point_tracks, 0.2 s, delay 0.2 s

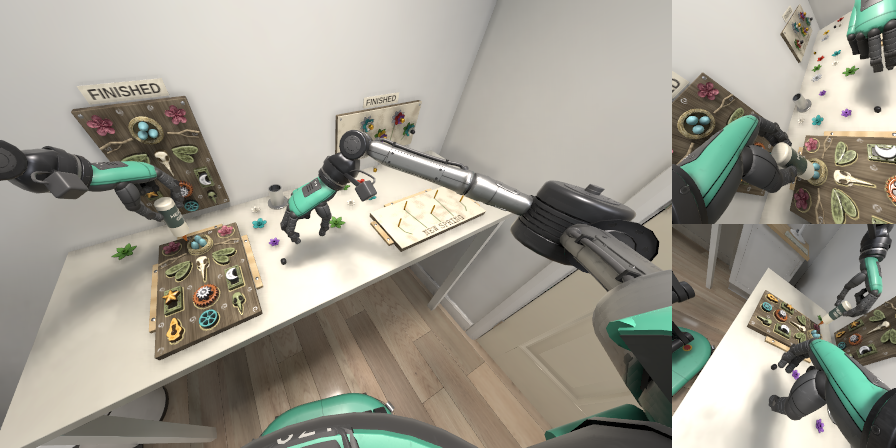R -61 23 516, -2 70 71, -96 18 -21, 43, tips 15 18 125, 24 76 125, 6 76 125, -10 40 66, -22 39 59. L -359 -33 473, 4 61 79, -43 73 -54, 28, tips 15 -25 124, 24 -68 126, 6 -68 125, -10 -43 55, -22 -42 51. Base. Head -12 42. Camera 497, 1 -69 -72
0: (304.5, 191.0, 0.431)
1: (321.9, 230.3, 0.523)
2: (294.8, 235.5, 0.510)
3: (0.015, 0.018, 0.125)
4: (0.024, 0.076, 0.125)
5: (0.006, 0.076, 0.125)
6: (-0.010, 0.040, 0.066)
7: (-0.022, 0.039, 0.059)
10: (120.0, 160.4, 0.378)
11: (155.7, 215.5, 0.461)
12: (174.5, 199.9, 0.486)
13: (0.015, -0.025, 0.124)
14: (0.024, -0.068, 0.126)
15: (0.006, -0.068, 0.125)
16: (-0.010, -0.043, 0.055)
17: (-0.022, -0.042, 0.051)
base: (0.000, 0.000, 0.000)
head: (-0.210, 0.736)

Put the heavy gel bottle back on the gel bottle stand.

0: (303.2, 186.0, 0.428)
1: (321.3, 226.3, 0.520)
2: (293.2, 231.7, 0.506)
3: (0.015, 0.016, 0.125)
4: (0.024, 0.077, 0.125)
10: (172.2, 138.6, 0.423)
11: (199.9, 189.3, 0.512)
12: (208.7, 179.6, 0.530)
13: (0.016, -0.034, 0.122)
14: (0.023, -0.064, 0.124)
15: (0.006, -0.064, 0.124)
17: (-0.021, -0.041, 0.052)
head: (-0.210, 0.734)
